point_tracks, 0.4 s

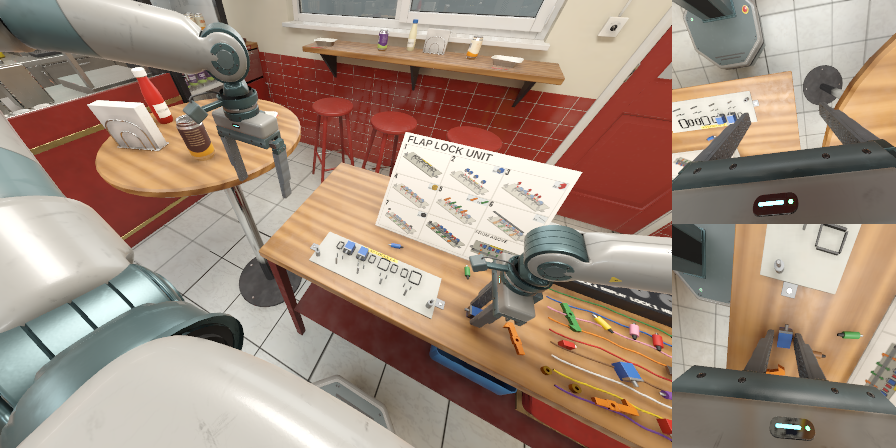R 346 217 548, 0 66 75, 40 -69 61, 38. L -179 -101 553, 0 67 74, -88 -35 32, 128. Base. Camera 574, 0 -67 -74
0: (503.7, 290.4, 0.458)
1: (476.1, 323.2, 0.530)
2: (476.4, 301.3, 0.566)
10: (248.7, 135.4, 0.464)
11: (240.4, 173.5, 0.577)
12: (287.0, 191.3, 0.529)
base: (0.000, 0.000, 0.000)

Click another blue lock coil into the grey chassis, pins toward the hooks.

0: (503.6, 290.2, 0.458)
1: (476.2, 315.6, 0.542)
2: (476.3, 308.0, 0.554)
10: (248.7, 135.4, 0.464)
11: (240.4, 173.6, 0.577)
12: (287.0, 191.2, 0.529)
